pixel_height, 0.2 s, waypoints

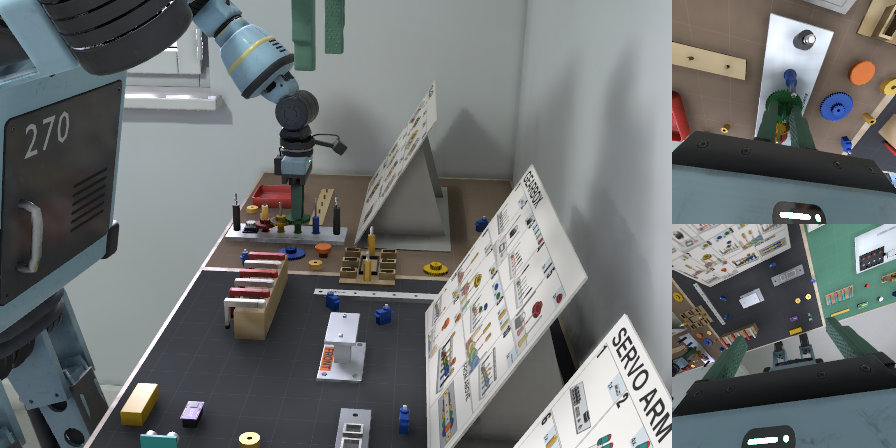R -16 121 857, 0 100 0, -24 0 -97, 110. L -77 541 1531, -1 100 0, -10 0 -99, 18. Base. Camera 600, 0 35 94, 100 0 0

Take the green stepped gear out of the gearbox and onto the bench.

R319050478 L296196089500500499491 B500500500
